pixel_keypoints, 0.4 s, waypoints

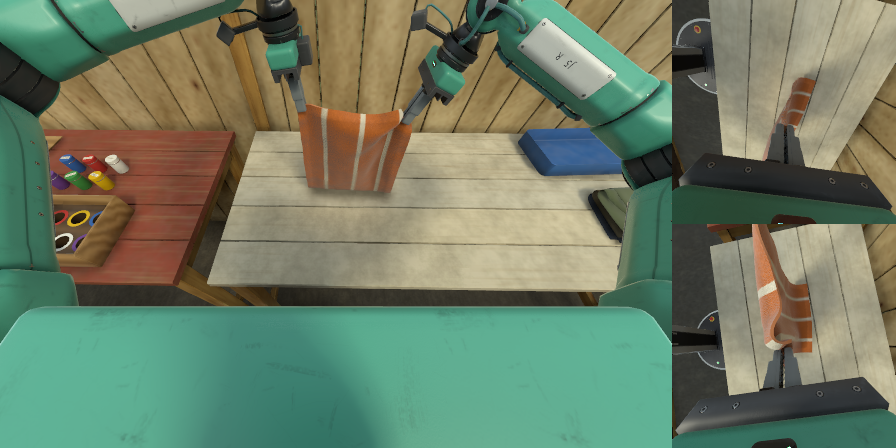R 165 -246 514, -40 47 78, 2 -85 52, 4. L -77 -263 492, 14 52 84, 0 -85 52, 3. Base. Head 0 58. Camera 1439, 0 -53 -85

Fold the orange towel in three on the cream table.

R612258500571343503569335496 L446221500465315504464325497 B500500500 E500500
